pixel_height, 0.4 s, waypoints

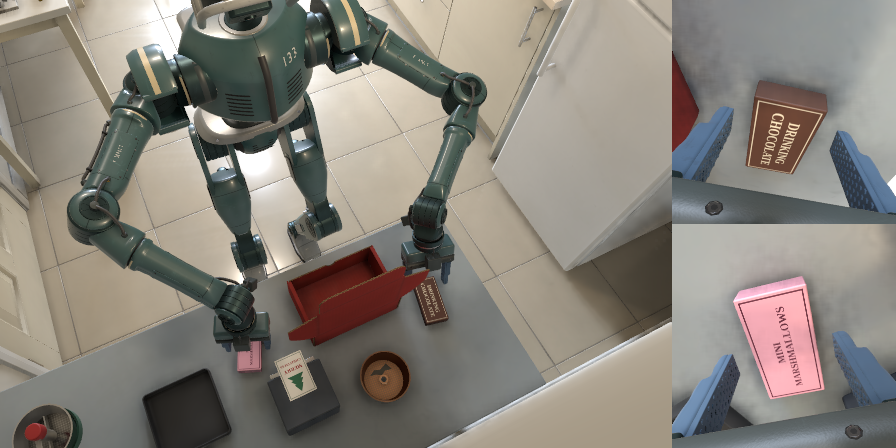R -175 1176 314, 0 99 -10, 100 0 7, 75. L 235 1178 467, 10 92 -39, 97 0 23, 78. Base. Camera 1217, 2 88 47, 100 -2 0

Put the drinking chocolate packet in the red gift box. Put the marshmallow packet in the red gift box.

R248348017499500500493 L425287018500500500493 B500500500
